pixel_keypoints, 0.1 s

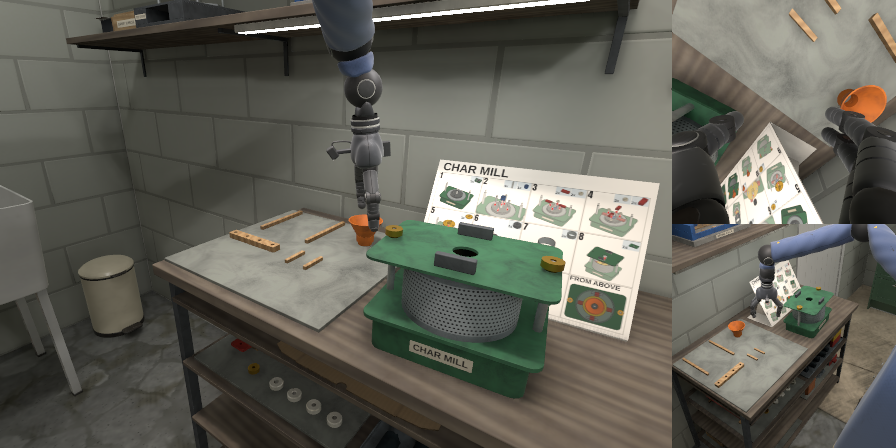R 79 -32 851, 9 91 40, -2 -40 92, 107, tips 0 -66 177, 15 64 178, -15 64 178. Base. Camera 433, 1 -94 -35

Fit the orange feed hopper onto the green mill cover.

R528406543538496543528465543t500500500i500501500m500501500 B500500500
